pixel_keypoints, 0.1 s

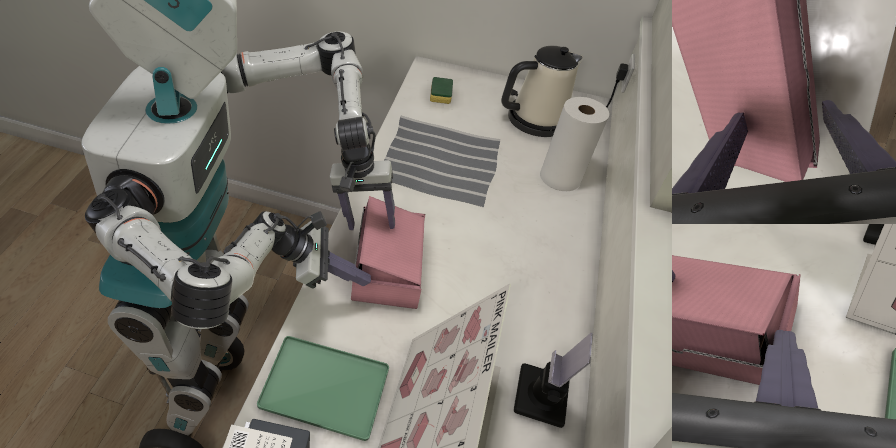R 59 119 1405, 76 40 51, -1 79 -61, 0. L 82 -3 1501, 19 70 69, -97 4 23, 84. Base. Camera 1179, 4 -69 -72

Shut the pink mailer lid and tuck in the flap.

R484551503525575505525591502 L526439500512498500556495500
